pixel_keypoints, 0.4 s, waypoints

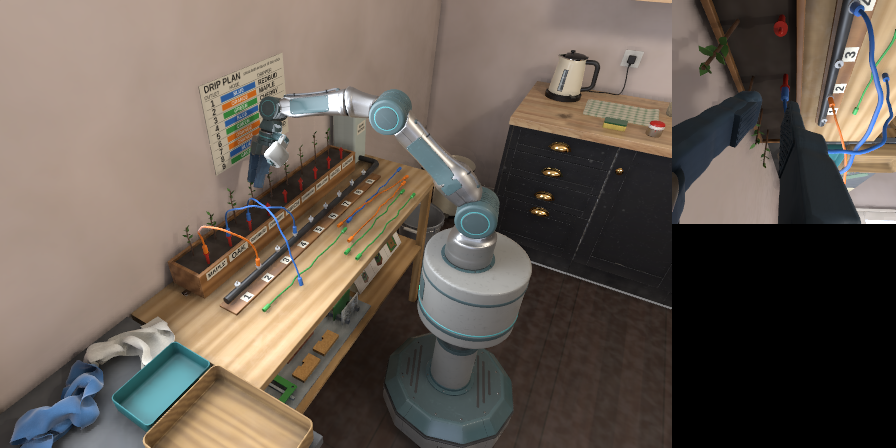R -259 -134 1462, -26 92 28, 63 38 -67, 24. Base. Camera 1001, -1 -80 -60

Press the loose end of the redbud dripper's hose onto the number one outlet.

R451382474440432476446439473 B500500500
